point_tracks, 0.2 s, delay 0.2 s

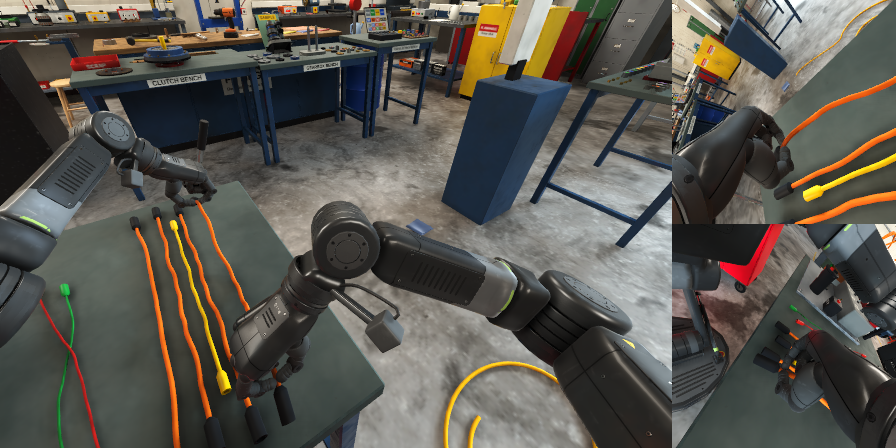R -80 208 370, -4 79 61, -85 30 -44, 0, tips 17 38 107, 19 53 108, 7 45 62, -10 43 56, -22 42 51. L -327 -47 666, -10 67 74, -83 35 -43, 0, tips 18 -37 106, 19 -55 108, 6 -46 61, -10 -43 55, -22 -42 50. Base. Head 0 30. Camera 445, 0 -76 -64
0: (263.4, 330.4, 0.297)
1: (281.3, 377.1, 0.375)
2: (267.0, 385.4, 0.366)
3: (0.017, 0.038, 0.107)
4: (0.019, 0.053, 0.108)
5: (0.007, 0.045, 0.062)
6: (-0.010, 0.043, 0.056)
7: (-0.022, 0.042, 0.051)
10: (181.9, 161.4, 0.578)
11: (192.6, 204.7, 0.662)
12: (201.4, 202.0, 0.671)
13: (0.018, -0.037, 0.106)
14: (0.019, -0.055, 0.108)
15: (0.006, -0.046, 0.061)
16: (-0.010, -0.043, 0.055)
17: (-0.022, -0.042, 0.050)
base: (0.000, 0.000, 0.000)
head: (-0.002, 0.523)

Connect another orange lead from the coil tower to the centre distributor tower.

0: (270.4, 344.4, 0.221)
1: (271.6, 341.6, 0.331)
2: (255.3, 350.5, 0.322)
3: (0.021, 0.065, 0.085)
4: (0.025, 0.028, 0.087)
6: (-0.010, 0.043, 0.055)
10: (164.3, 128.4, 0.518)
11: (187.0, 190.3, 0.568)
12: (197.1, 186.6, 0.579)
13: (0.020, -0.055, 0.095)
14: (0.023, -0.037, 0.096)
15: (0.006, -0.045, 0.062)
16: (-0.010, -0.044, 0.054)
17: (-0.022, -0.042, 0.051)
head: (-0.004, 0.525)
